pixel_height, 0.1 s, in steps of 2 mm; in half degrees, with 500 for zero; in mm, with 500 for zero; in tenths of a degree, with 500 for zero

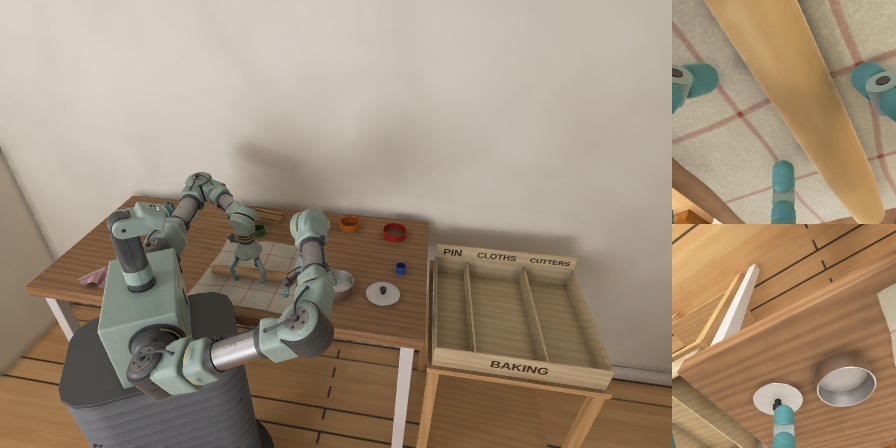R -79 821 872, 0 100 0, -32 0 95, 142, tips 0 -82 147, 71 41 147, -71 41 147. L -323 992 1182, -1 100 1, 17 0 98, 93, tips 0 55 146, 46 -27 147, -47 -28 146. Base. Camera 1880, -1 55 83, 100 2 0

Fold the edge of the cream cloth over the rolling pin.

R313296529500500500500 L250266459500500500501t500500500i500500500m500500501 B500500500
